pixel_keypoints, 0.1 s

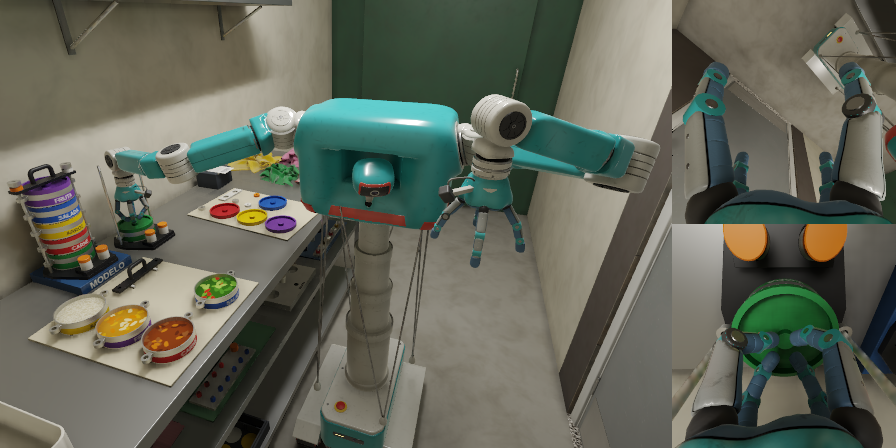R -702 -21 1347, -3 89 46, -90 17 -39, 20, tips 0 -16 120, 17 0 121, 0 18 121, -16 0 121. L 253 28 698, 0 88 48, -95 -16 29, 126, tips 0 73 123, 73 0 123, 0 -73 123, -73 0 123. Base. Camera 696, 0 -88 -47

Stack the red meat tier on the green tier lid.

R288426485308472492283477480t500475503i524500502m500524502r475500502 L651429500 B500500500
